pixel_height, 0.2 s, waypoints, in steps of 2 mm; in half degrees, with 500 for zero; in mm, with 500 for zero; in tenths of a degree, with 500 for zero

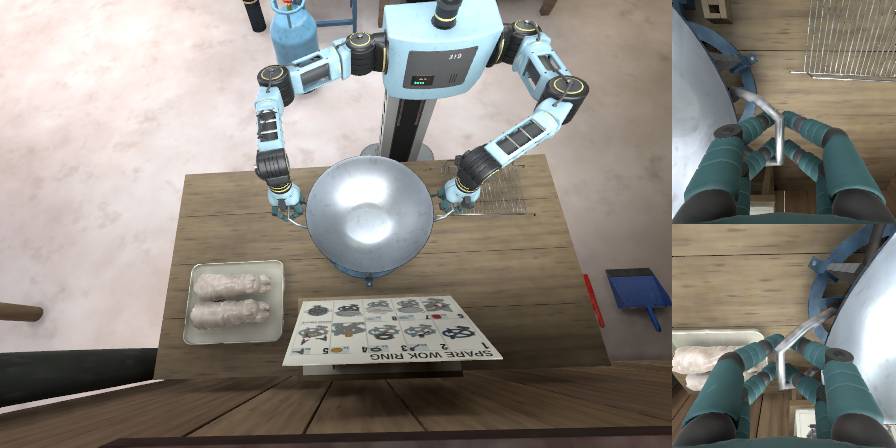R -182 851 360, 1 99 -15, 100 0 2, 0, tips 18 -6 130, 19 9 131, -19 3 129, -19 -12 132. L 291 848 374, 1 100 3, 100 -1 3, 0, tips 18 3 128, 19 -12 133, -19 -11 132, -19 4 128. Base. Camera 1831, -5 93 35, 100 5 0

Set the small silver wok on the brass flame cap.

R290212490500500500524t500486501i500511499m500516502r500491499 L450203492500500500524t500516502i500490498m500489498r500514501 B500500500
